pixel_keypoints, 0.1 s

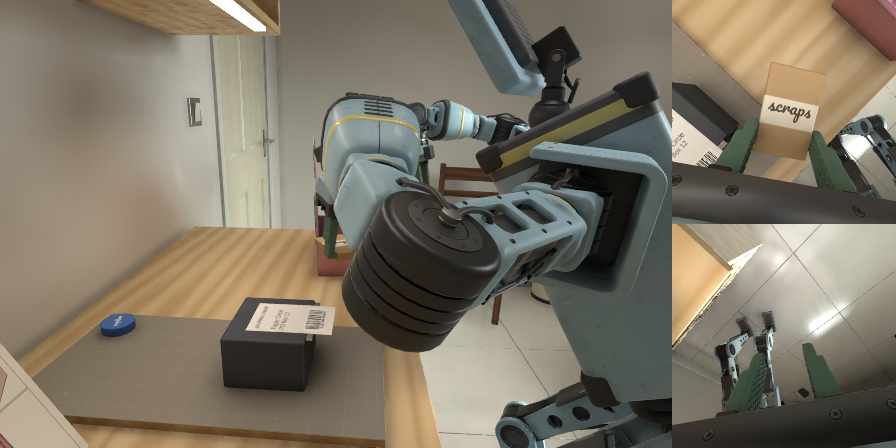R 262 -115 1224, 19 97 14, 55 -23 80, 41. L 18 37 668, -12 87 48, 89 -12 44, 54. Base. Camera 1228, 1 -96 -29

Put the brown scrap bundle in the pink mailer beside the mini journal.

R579382500582444500589439500 L527422586529511579499522573 B500500500
